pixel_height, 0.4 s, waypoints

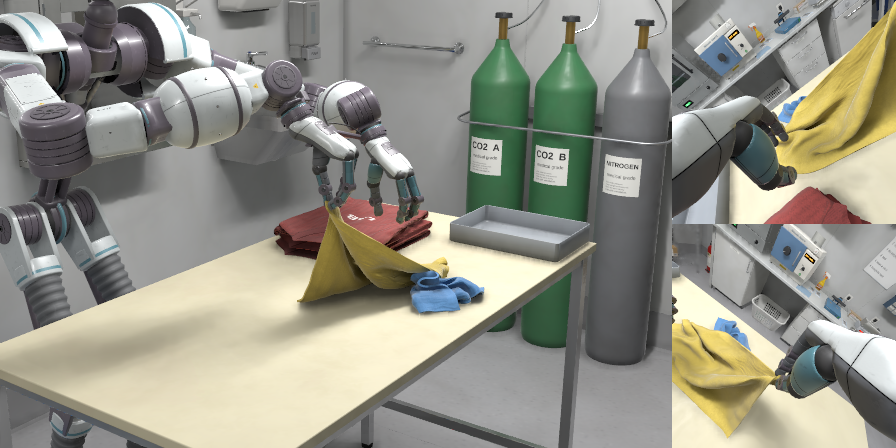R -4 514 1860, 0 100 0, 88 0 -47, 0, tips 21 47 154, 30 65 155, 6 64 154. L 126 617 2117, 0 100 1, -75 -1 66, 49, tips 21 -23 153, 30 -93 155, 6 -94 154. Base. Camera 764, 0 29 96, 100 0 0

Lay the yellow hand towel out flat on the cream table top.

R333197250500500500501t502520493i499486495m500496498 L390211147500500500500t500500500i500500500m500500500 B500441501
